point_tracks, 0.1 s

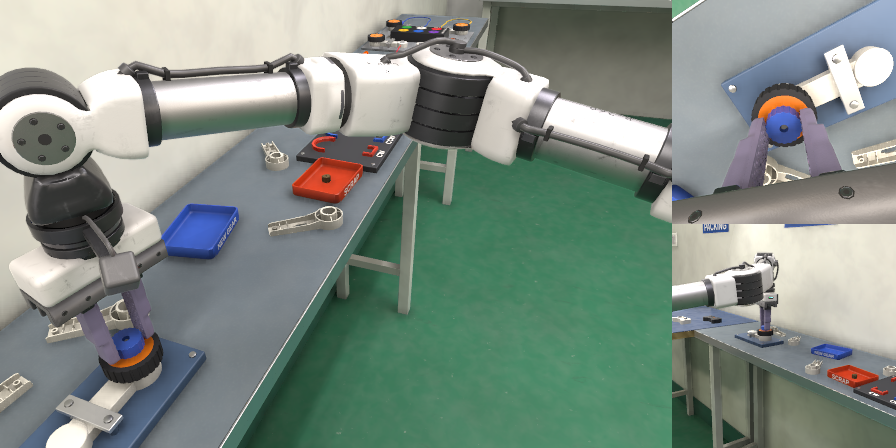R -206 110 485, 3 82 57, -58 48 -66, 29. Camera 424, -3 -82 -56
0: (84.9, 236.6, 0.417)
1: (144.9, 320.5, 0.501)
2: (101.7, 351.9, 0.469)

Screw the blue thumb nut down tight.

0: (84.8, 237.7, 0.417)
1: (135.0, 333.0, 0.488)
2: (113.1, 340.0, 0.482)
